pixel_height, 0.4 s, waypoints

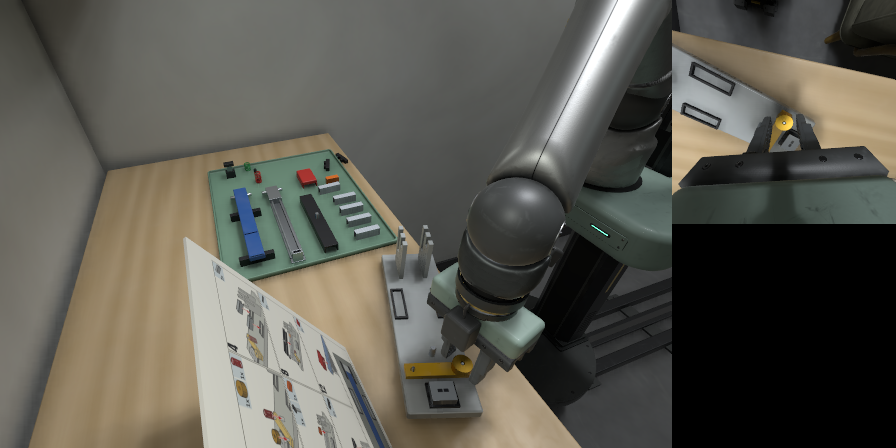R 151 424 254, 0 100 0, 58 1 -81, 34. Camera 469, -2 62 78, 100 2 0

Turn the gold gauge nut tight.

R462359045499437499466
